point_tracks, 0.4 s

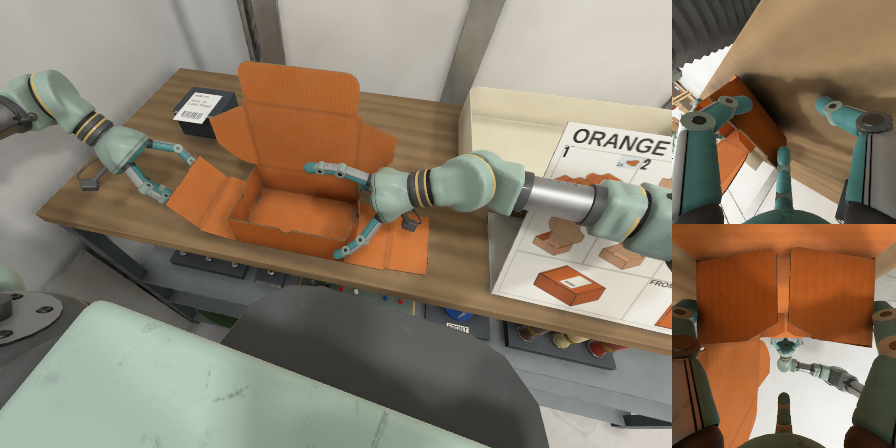R -2 -39 560, -85 10 52, -44 40 -80, 142, tips 0 -95 138, 82 49 138, -79 46 141. L -336 -79 632, 62 56 55, -75 21 63, 81, tips 0 48 147, 42 -24 147, -42 -25 146. Base. Head 19 55. Camera 1363, 0 -57 -82
0: (394.9, 192.3, 0.497)
1: (351.4, 188.9, 0.625)
2: (312.2, 219.1, 0.495)
3: (0.000, -0.095, 0.138)
4: (0.082, 0.049, 0.138)
5: (-0.079, 0.046, 0.141)
10: (118.9, 146.2, 0.566)
11: (167.2, 192.5, 0.664)
12: (186.8, 178.7, 0.600)
13: (0.000, 0.048, 0.147)
14: (0.042, -0.024, 0.147)
15: (-0.042, -0.025, 0.146)
base: (0.000, 0.000, 0.000)
head: (0.325, 0.966)

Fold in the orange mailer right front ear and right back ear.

0: (394.9, 192.6, 0.497)
1: (351.3, 189.0, 0.625)
2: (312.2, 219.2, 0.495)
3: (0.000, -0.094, 0.139)
4: (0.081, 0.045, 0.140)
5: (-0.079, 0.045, 0.141)
10: (122.5, 147.4, 0.557)
11: (171.3, 193.8, 0.655)
12: (191.6, 179.6, 0.592)
14: (0.043, -0.024, 0.147)
15: (-0.041, -0.024, 0.146)
